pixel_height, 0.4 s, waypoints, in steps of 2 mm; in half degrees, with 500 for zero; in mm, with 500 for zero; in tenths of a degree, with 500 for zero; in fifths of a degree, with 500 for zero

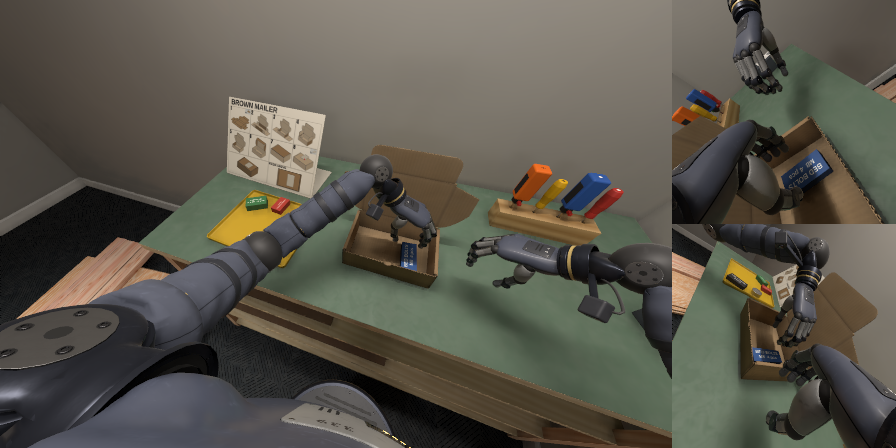R 337 451 254, -12 98 13, -64 -18 75, 49, tips 15 14 124, 21 79 125, 4 79 126, -12 79 121, -27 82 109. L 197 485 368, 7 100 -2, -95 7 31, 52, tips 15 -14 125, 21 -80 126, 4 -81 125, -13 -80 122, -27 -82 110. Base. Head 19 49. Camera 1475, 0 75 66, 100 0 0

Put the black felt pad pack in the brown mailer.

R484271512500500500499t500500500m500500500r500500500l500500500 L347231504500521502501t500500500i500500500m500501500r500500500l500500500 B500500500 E500500
